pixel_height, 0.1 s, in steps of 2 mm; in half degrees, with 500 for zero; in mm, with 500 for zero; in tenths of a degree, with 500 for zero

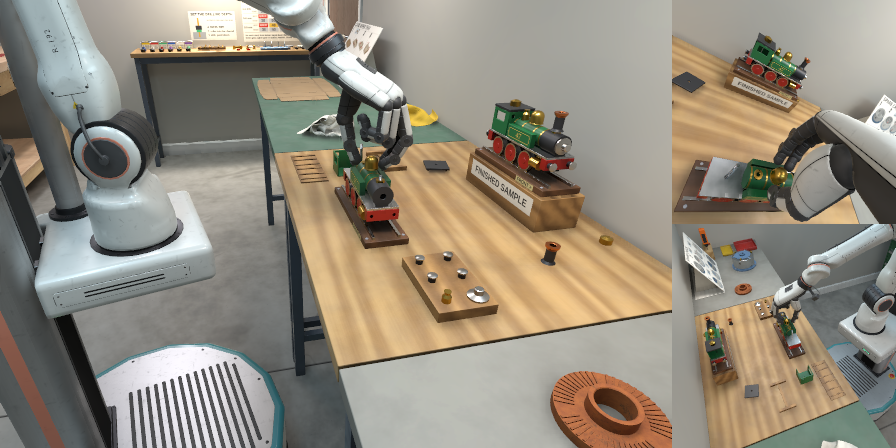R 68 279 771, -1 100 -1, 98 1 -18, 33, tips 21 39 177, 34 93 178, 9 94 178, -14 57 93, -30 55 85. Base. Camera 1260, 0 48 88, 100 -1 0

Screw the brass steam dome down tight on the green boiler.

R370156491501483499501t500499500i500500500m500500500r500500500l500501499 B500500500
